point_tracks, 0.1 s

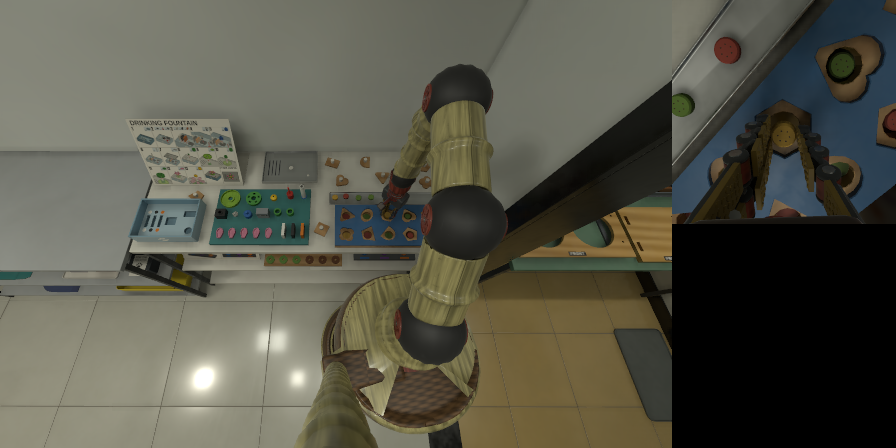R 223 -47 1130, 0 40 91, 71 65 -29, 26. Base. Camera 1866, 0 -41 -91
0: (392.7, 198.3, 1.020)
1: (383.1, 208.7, 1.136)
2: (391.3, 215.5, 1.123)
base: (0.000, 0.000, 0.000)

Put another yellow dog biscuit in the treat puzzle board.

0: (393.1, 198.1, 1.020)
1: (382.1, 207.4, 1.139)
2: (392.8, 216.3, 1.121)
